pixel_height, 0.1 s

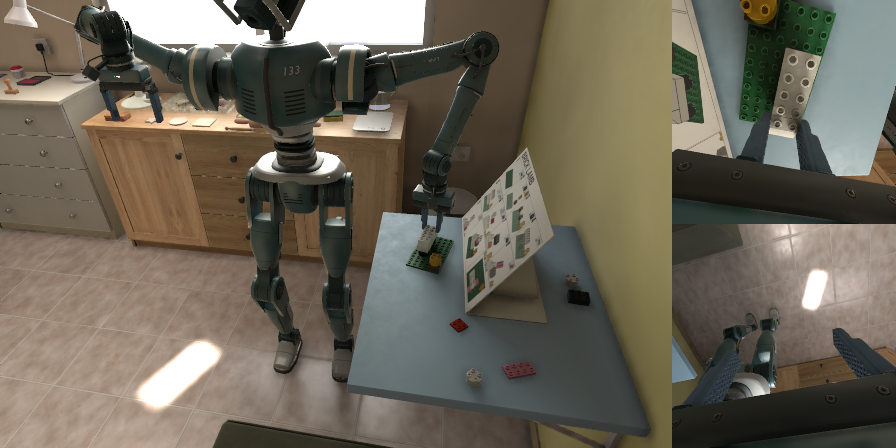R -513 417 1076, 0 100 0, -98 0 20, 110. L 246 796 1089, 1 100 -1, -89 1 46, 30. Base. Camera 862, -3 58 81, 100 4 0

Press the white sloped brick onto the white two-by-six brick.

R137115447500500500500 L430226061500500500470
